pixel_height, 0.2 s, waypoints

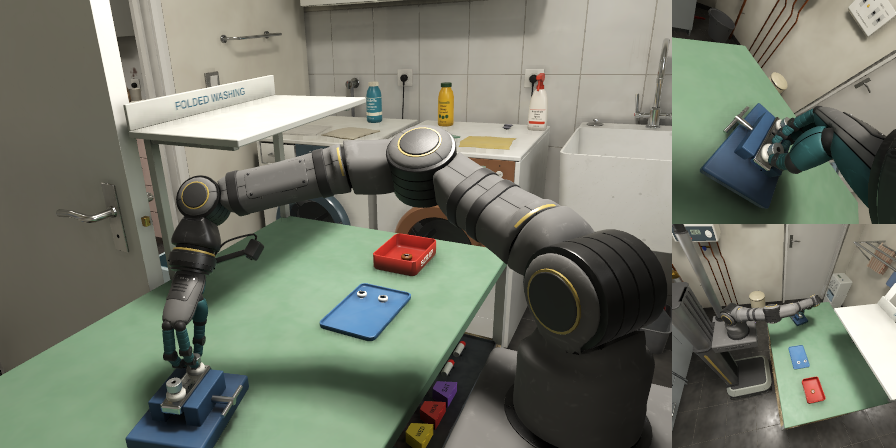R -223 428 624, 1 100 1, -32 1 -95, 12, tips 12 26 105, 21 50 106, 5 51 105. Base. Camera 512, -2 36 93, 100 6 0

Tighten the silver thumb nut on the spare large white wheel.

R192355084499570501488t503512496i498494498m500496499 B500500500
